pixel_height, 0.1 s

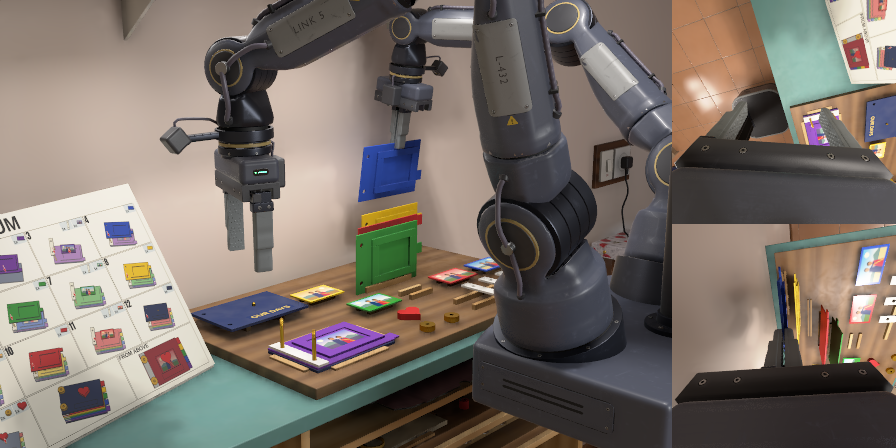R 117 262 1752, -11 99 10, 67 15 -73, 2. L -112 289 1058, 0 100 0, -40 0 92, 96. Base. Camera 519, 0 24 97, 100 2 0

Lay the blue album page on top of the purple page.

R407138271482509493498 L248249230 B500500500
